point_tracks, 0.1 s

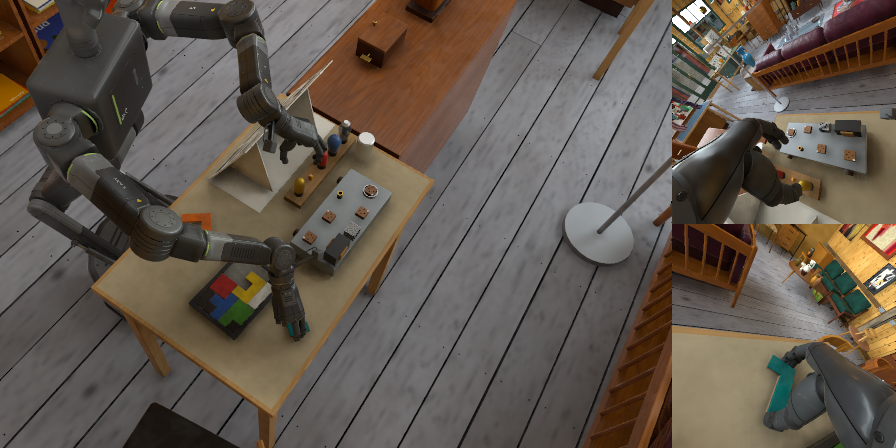R -115 254 1559, -10 50 86, 34 83 -45, 78, tips 15 2 125, 24 96 126, 6 96 125, -10 40 59, -22 40 54. L -88 -163 1459, -10 50 86, -98 7 -16, 61, tips 15 -9 124, 24 -85 125, 6 -85 126, -10 -41 66, -21 -39 59. Base. Camera 1495, 10 -50 -86
0: (294.0, 300.2, 1.457)
1: (286.6, 301.3, 1.581)
2: (297.8, 334.5, 1.537)
3: (0.015, 0.002, 0.125)
4: (0.024, 0.096, 0.126)
5: (0.006, 0.096, 0.125)
6: (-0.010, 0.040, 0.059)
7: (-0.022, 0.040, 0.054)
10: (302.6, 127.4, 1.355)
11: (283.7, 158.9, 1.452)
12: (315.9, 157.2, 1.465)
13: (0.015, -0.009, 0.124)
14: (0.024, -0.085, 0.125)
15: (0.006, -0.085, 0.126)
16: (-0.010, -0.041, 0.066)
17: (-0.021, -0.039, 0.059)
base: (0.000, 0.000, 0.000)

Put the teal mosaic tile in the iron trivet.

0: (292.6, 295.4, 1.444)
1: (287.6, 299.0, 1.566)
2: (293.9, 328.0, 1.527)
3: (0.016, 0.013, 0.126)
4: (0.024, 0.090, 0.127)
5: (0.006, 0.090, 0.125)
6: (-0.010, 0.041, 0.057)
7: (-0.021, 0.041, 0.053)
10: (302.6, 127.4, 1.355)
11: (283.7, 159.0, 1.452)
12: (316.1, 157.3, 1.465)
